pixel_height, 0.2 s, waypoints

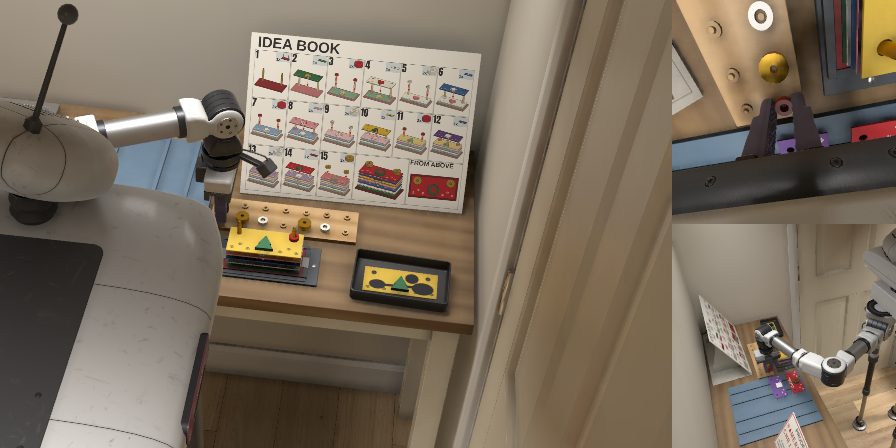R -107 1404 1482, 0 100 0, -8 0 -100, 17. Base. Camera 1434, 5 69 72, 100 -7 0

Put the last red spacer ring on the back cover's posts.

R222202055500500500493 B500500500
